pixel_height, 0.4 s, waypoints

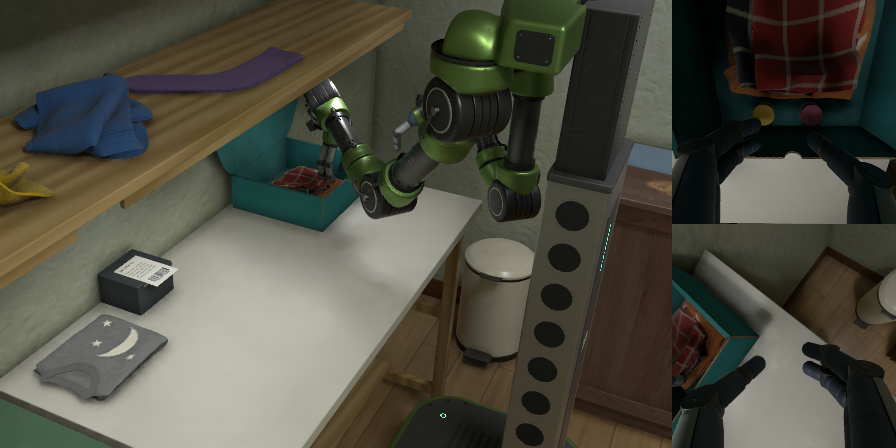R 223 913 2035, -33 91 24, 92 25 30, 40, tips 0 -29 145, 12 28 147, -12 28 147. L 26 932 1918, 0 100 -1, 52 1 85, 49, tips 0 34 145, 12 -33 146, -12 -32 147. Base. Camera 1040, 1 49 87, 100 -3 0

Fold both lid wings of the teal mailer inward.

R407147128500500500501t500501500i500500500m500499500 L340178082501505500501t500500500i500500500m500500500 B500500500
